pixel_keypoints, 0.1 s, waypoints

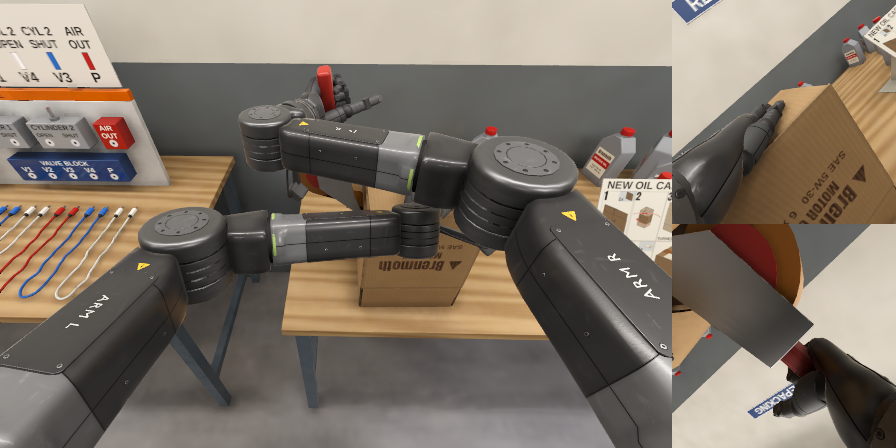R 52 -217 558, 92 -31 23, -36 -51 78, 11, tips 4 15 126, 20 41 65, 5 40 64, -10 34 62, -20 33 61. L 199 -5 654, 17 39 91, -36 88 -31, 30, tips 56 -104 74, 27 -143 97, 4 -154 102, -18 -145 97, -40 -123 85. Base. Head 0 43. Camera 1482, 0 -72 -69

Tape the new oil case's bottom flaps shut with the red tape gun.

R469332487535311492529307484t499507500i500502495m499502493r499502493l501503494 L599458511588511510593489505t500501502i500504504m499505505r500503503l500500499 B500499500 E499500
